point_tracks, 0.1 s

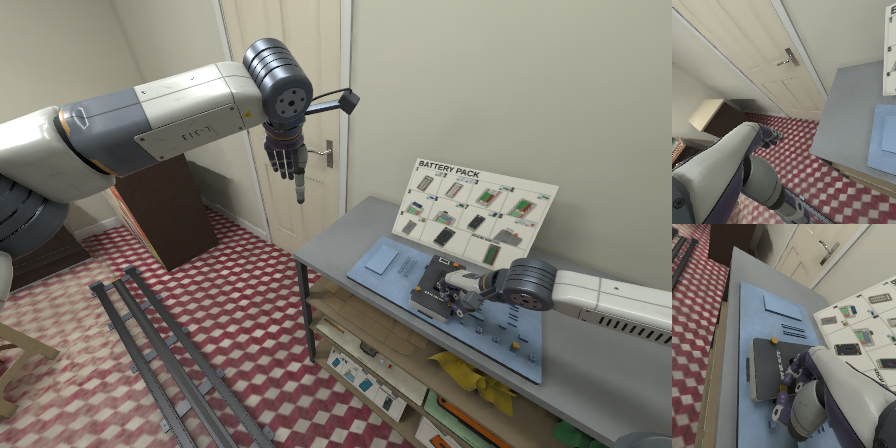R 299 214 588, 0 82 57, -32 -54 78, 3, tips 18 34 105, 18 58 108, 7 45 63, -10 42 56, -22 42 51. L -83 -85 488, 0 81 58, 23 57 -79, 96, tips 15 12 123, 21 -106 124, 4 -106 125, -13 -107 122, -28 -104 102. Base. Camera 557, 0 -81 -58
0: (463.9, 272.6, 0.520)
1: (452.1, 308.2, 0.579)
2: (446.0, 301.1, 0.597)
3: (0.018, 0.034, 0.105)
4: (0.018, 0.058, 0.108)
5: (0.007, 0.045, 0.063)
6: (-0.010, 0.042, 0.056)
7: (-0.022, 0.042, 0.051)
10: (290.4, 125.3, 0.418)
11: (299.5, 196.6, 0.442)
12: (294.6, 173.6, 0.534)
13: (0.015, 0.012, 0.123)
14: (0.021, -0.106, 0.124)
15: (0.004, -0.106, 0.125)
16: (-0.013, -0.107, 0.122)
17: (-0.028, -0.104, 0.102)
base: (0.000, 0.000, 0.000)

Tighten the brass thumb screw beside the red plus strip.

0: (464.0, 272.6, 0.521)
1: (450.5, 307.8, 0.581)
2: (447.8, 301.2, 0.598)
3: (0.018, 0.039, 0.103)
4: (0.019, 0.052, 0.105)
5: (0.007, 0.044, 0.063)
6: (-0.011, 0.042, 0.056)
7: (-0.021, 0.042, 0.051)
10: (290.7, 125.5, 0.419)
11: (299.7, 196.7, 0.443)
12: (294.7, 173.7, 0.535)
